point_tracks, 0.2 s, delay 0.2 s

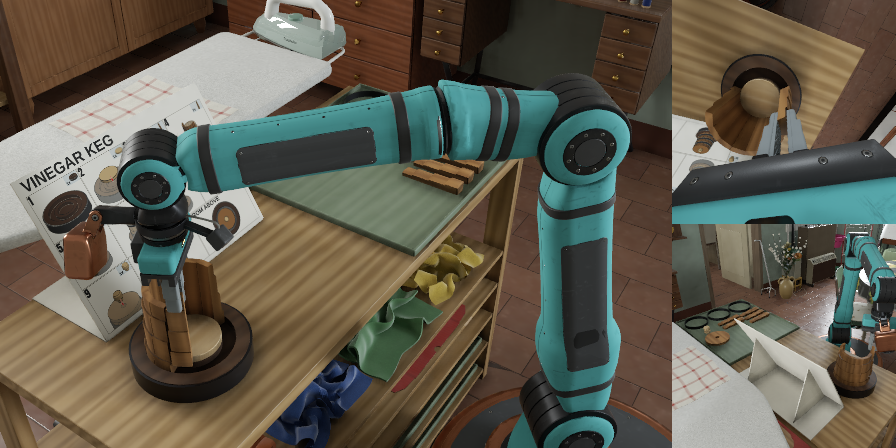R -232 109 1119, 0 80 60, -7 60 -80, 10. Camera 938, 0 -80 -60
0: (163.5, 232.7, 1.047)
1: (177.1, 291.6, 1.131)
2: (172.2, 305.7, 1.107)

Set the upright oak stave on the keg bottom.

0: (162.1, 237.9, 1.057)
1: (174.9, 298.2, 1.137)
2: (171.7, 307.6, 1.121)
